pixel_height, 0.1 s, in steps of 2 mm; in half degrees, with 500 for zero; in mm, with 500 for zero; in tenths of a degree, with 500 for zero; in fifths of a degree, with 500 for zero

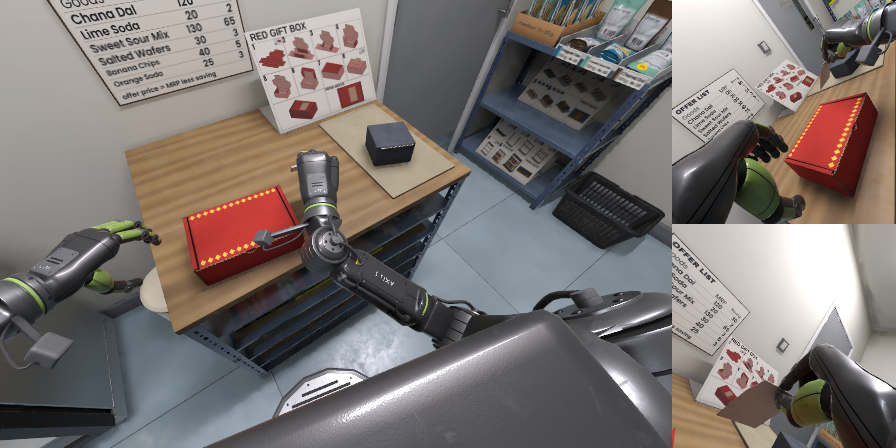R -57 391 445, -9 49 87, -6 -87 48, 0, tips 15 44 122, 17 52 124, 6 45 63, -10 42 56, -22 42 51. L -333 416 222, 11 91 40, -24 42 -87, 59, tips 15 -10 124, 21 -84 125, 4 -84 125, -12 -84 121, -28 -86 109. Base. Head -20 54. Camera 1430, 0 81 59, 100 0 0

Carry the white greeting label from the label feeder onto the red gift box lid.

R288172519504497500500t504525487i506472483m500500501r500500501l500500500 L142260507500500500501t500500500m500500500r500499500 B500500500
